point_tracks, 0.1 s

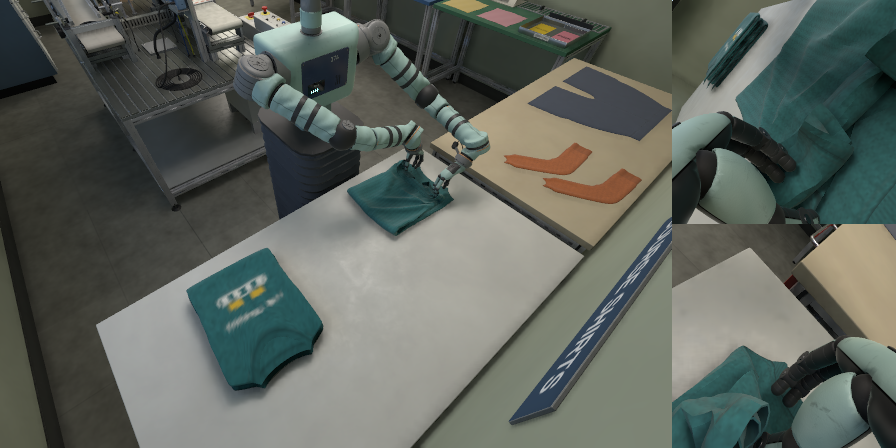R 302 -232 1320, -15 70 70, 79 -34 51, 33, tips 13 16 105, 18 62 105, 3 62 105. L 397 -135 1242, -9 67 74, 80 -40 46, 33, tips 12 -16 105, 18 -62 105, 3 -63 105. Base. Camera 928, 0 -62 -78
0: (419.7, 139.6, 1.236)
1: (405.3, 167.3, 1.306)
2: (414.2, 164.0, 1.333)
3: (0.013, 0.016, 0.105)
4: (0.018, 0.062, 0.105)
5: (0.003, 0.062, 0.105)
10: (450.4, 162.2, 1.154)
11: (443.8, 185.2, 1.254)
12: (434.7, 190.1, 1.230)
13: (0.012, -0.016, 0.105)
14: (0.018, -0.062, 0.105)
15: (0.003, -0.063, 0.105)
base: (0.000, 0.000, 0.000)

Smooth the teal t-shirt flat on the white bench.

0: (421.0, 138.6, 1.237)
1: (407.9, 166.2, 1.313)
2: (416.9, 162.1, 1.338)
3: (0.012, 0.017, 0.105)
4: (0.018, 0.061, 0.105)
10: (452.2, 161.2, 1.158)
11: (446.4, 183.5, 1.260)
12: (437.2, 188.7, 1.237)
14: (0.017, -0.063, 0.105)
